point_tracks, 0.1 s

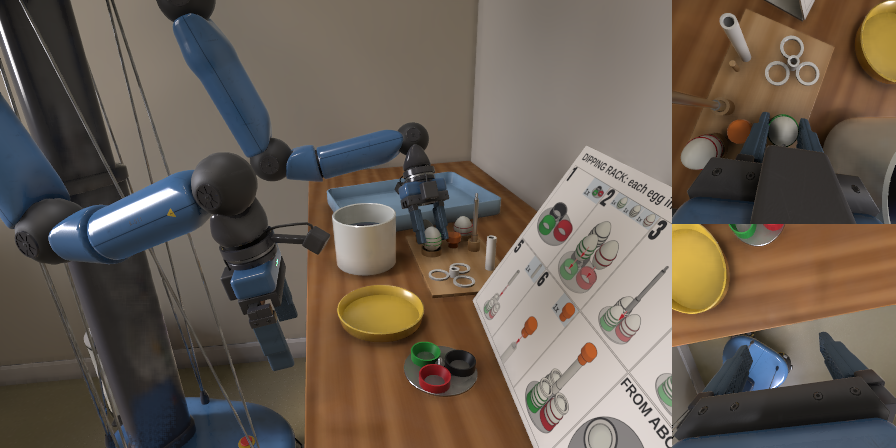R -72 150 601, 26 88 39, 4 40 -92, 94. L 211 27 960, 18 98 -12, -97 16 -19, 41. Base. Camera 463, -7 -92 -39
0: (253.4, 258.3, 0.554)
1: (285.5, 308.7, 0.653)
2: (279.7, 361.1, 0.548)
10: (420.2, 182.6, 0.974)
11: (418.3, 237.7, 0.954)
12: (444.1, 233.2, 0.965)
base: (0.000, 0.000, 0.000)

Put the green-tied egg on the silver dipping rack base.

0: (253.1, 258.3, 0.553)
1: (285.2, 308.7, 0.653)
2: (279.4, 361.1, 0.548)
10: (419.3, 172.9, 0.951)
11: (418.8, 229.1, 0.932)
12: (444.2, 224.4, 0.944)
